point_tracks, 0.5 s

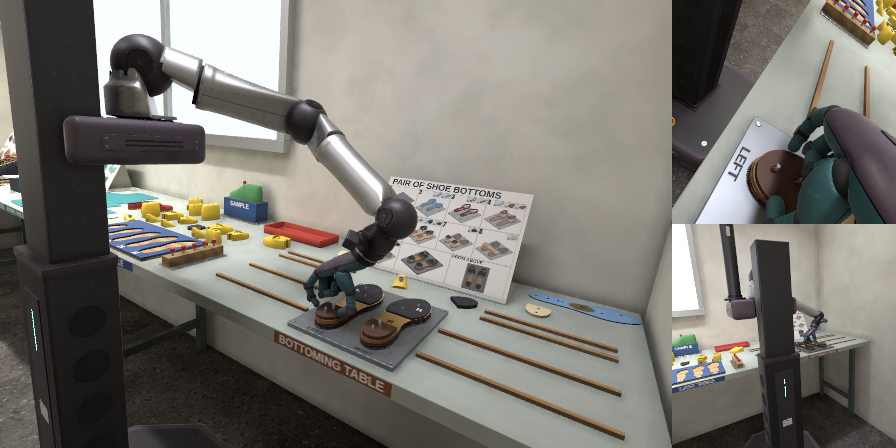R -16 177 757, -12 99 11, -81 -16 56, 31, tips 16 15 110, 16 77 109, 7 46 63, -10 43 56, -22 42 51. Base. Camera 378, 7 -97 -23
0: (334.0, 252.5, 0.743)
1: (337.4, 314.6, 0.742)
2: (317.0, 307.2, 0.771)
3: (0.016, 0.015, 0.110)
4: (0.016, 0.077, 0.109)
5: (0.007, 0.046, 0.063)
6: (-0.010, 0.043, 0.056)
7: (-0.022, 0.042, 0.051)
base: (0.000, 0.000, 0.000)

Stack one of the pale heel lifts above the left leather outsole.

0: (336.2, 232.7, 0.743)
1: (340.5, 295.2, 0.741)
2: (317.8, 287.5, 0.774)
3: (0.015, 0.011, 0.113)
4: (0.015, 0.082, 0.115)
5: (0.007, 0.045, 0.070)
6: (-0.010, 0.041, 0.063)
7: (-0.021, 0.039, 0.057)
